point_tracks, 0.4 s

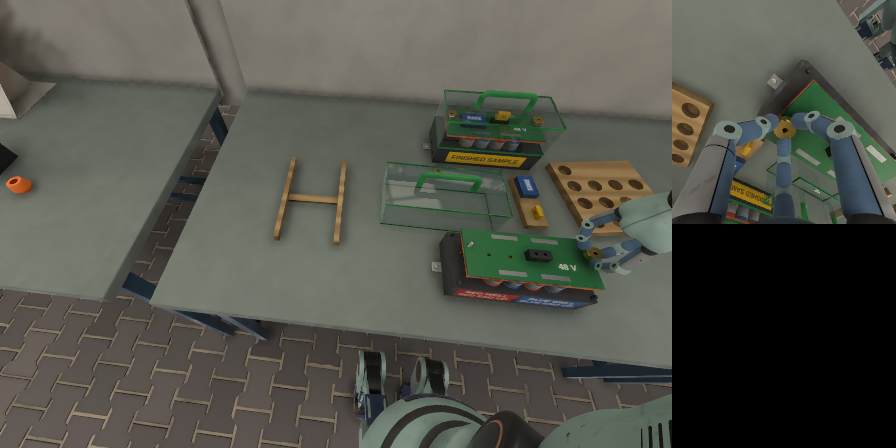R 482 54 491, 0 51 86, -100 7 -4, 20, tips 0 -16 146, 16 9 146, -18 10 146. Base. Camera 1417, 0 -51 -86
0: (667.7, 217.6, 0.387)
1: (608.1, 251.4, 0.491)
2: (587.2, 253.0, 0.490)
3: (0.000, -0.016, 0.146)
4: (0.016, 0.009, 0.146)
5: (-0.018, 0.010, 0.146)
base: (0.000, 0.000, 0.000)

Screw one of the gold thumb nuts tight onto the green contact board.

0: (666.0, 218.6, 0.387)
1: (603.2, 257.5, 0.486)
2: (589.2, 248.3, 0.495)
3: (0.001, -0.002, 0.140)
4: (-0.001, 0.002, 0.137)
5: (0.001, -0.002, 0.135)
